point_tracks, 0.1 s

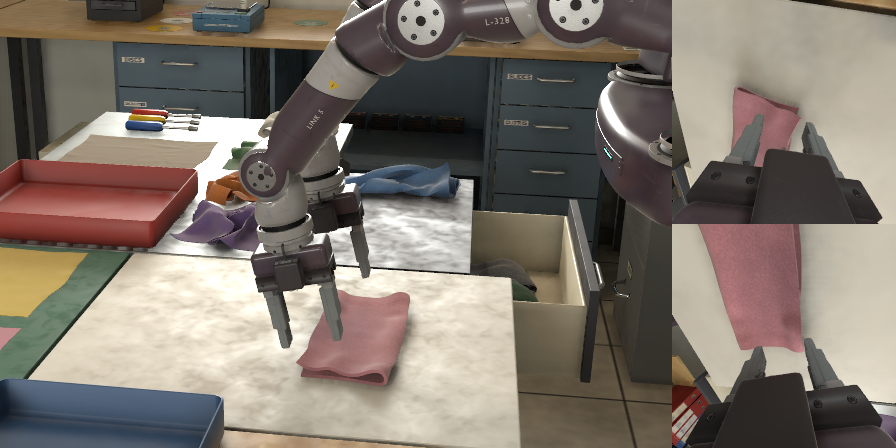R 10 69 1553, 23 92 31, -97 17 19, 56. L -32 138 1358, 21 93 31, -97 16 19, 56. Base. Camera 1456, 2 -94 -34
0: (322.9, 193.6, 1.517)
1: (366.9, 265.8, 1.546)
2: (316.6, 274.4, 1.560)
10: (288.6, 244.8, 1.321)
11: (281.2, 335.3, 1.365)
12: (338.9, 326.8, 1.351)
base: (0.000, 0.000, 0.000)

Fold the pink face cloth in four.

0: (325.2, 181.5, 1.509)
1: (365.0, 256.2, 1.541)
2: (314.0, 262.2, 1.554)
10: (291.8, 231.9, 1.314)
11: (279.0, 322.6, 1.358)
12: (337.5, 316.8, 1.346)
